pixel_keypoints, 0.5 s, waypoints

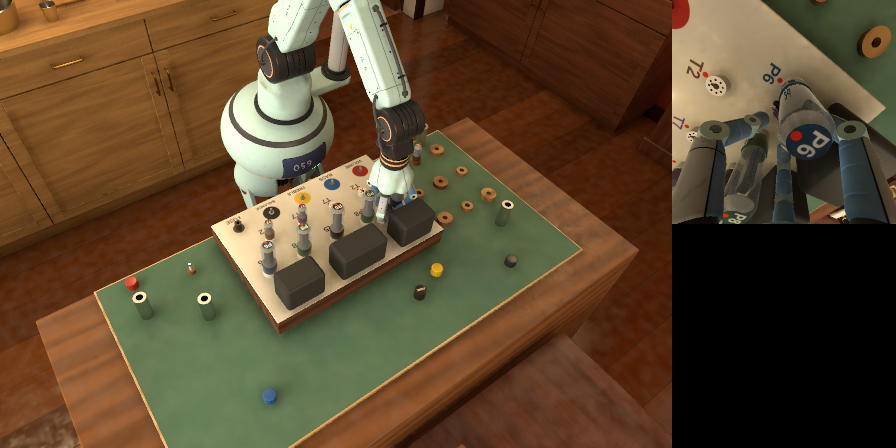R 116 -35 1205, -2 63 77, 63 61 -48, 40, tips 0 -28 147, 25 14 147, -24 14 147. Base. Camera 999, 3 -64 -77

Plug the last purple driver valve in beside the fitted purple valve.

R554427510539469511558496508t500500500i500500500m500500500 B500500500
